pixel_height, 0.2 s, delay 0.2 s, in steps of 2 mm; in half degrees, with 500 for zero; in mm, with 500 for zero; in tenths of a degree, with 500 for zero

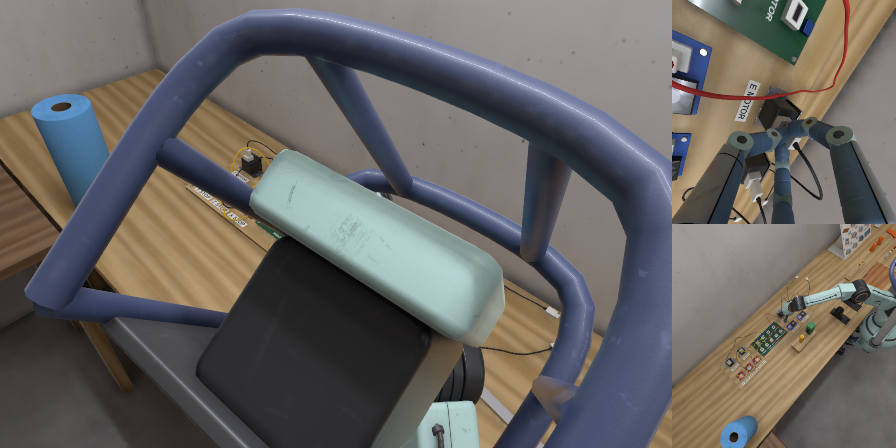R 144 737 716, 29 86 41, 64 -49 59, 5, tips 0 -1 143, 14 6 144, -14 5 144. Base. Camera 1679, 3 69 73, 100 -4 0

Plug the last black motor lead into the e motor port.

R385245468502499498495t500501500i476493485m525494484 B500500500
